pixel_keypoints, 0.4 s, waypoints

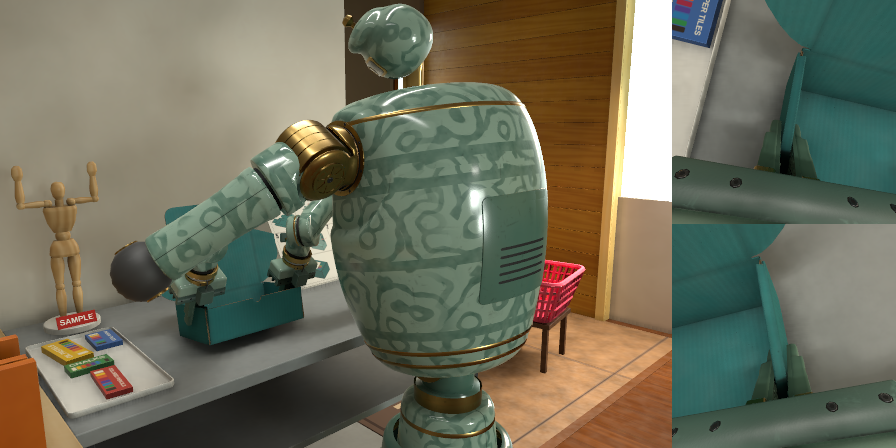R -129 189 1379, -25 83 50, 78 -13 61, 9. L -322 211 1238, -26 82 51, 78 -13 61, 9. Base. Camera 1209, -2 -98 -18

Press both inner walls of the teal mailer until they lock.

R463572494445621505452618502 L367596493361645501352648505 B500500500
